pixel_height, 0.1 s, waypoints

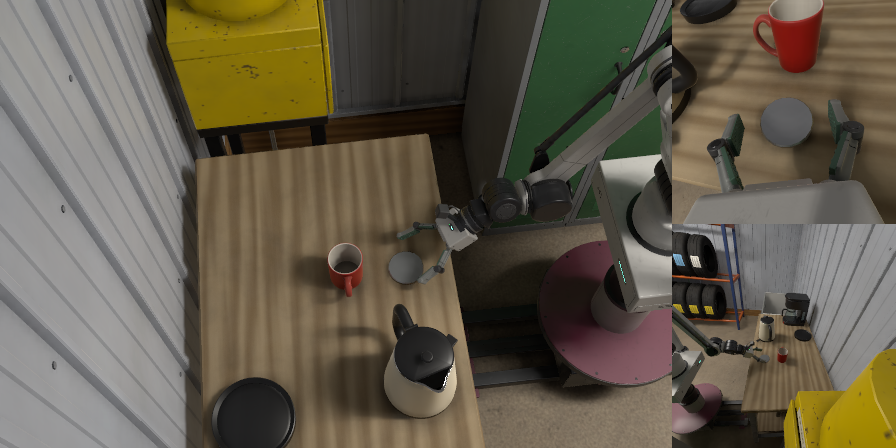R 93 1746 807, -78 55 -29, -36 -1 93, 103. Base. Camera 1793, -4 89 46, 100 5 0

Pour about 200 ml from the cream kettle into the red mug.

R420243065520495509492
